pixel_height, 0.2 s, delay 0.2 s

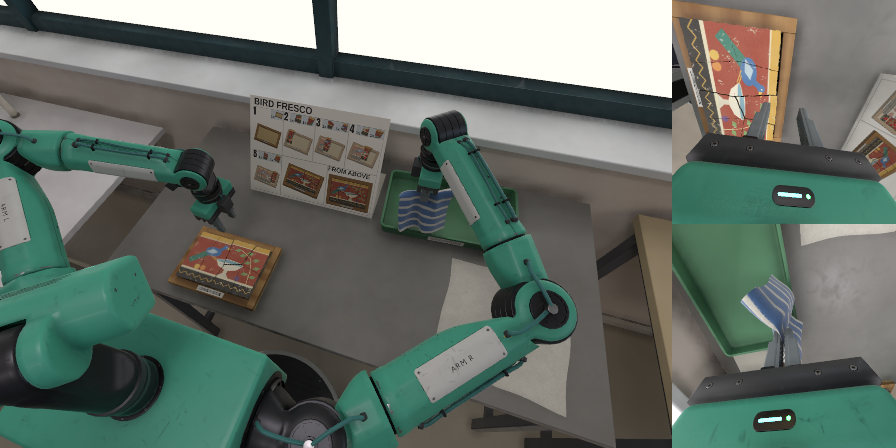R 199 663 517, 0 100 -1, -30 -1 -95, 4. L -334 725 495, 0 100 1, 38 -1 93, 40. Base. Camera 838, -4 84 55, 100 4 0

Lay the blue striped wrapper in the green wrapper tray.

R422197111500494500501 L225220113 B500500500
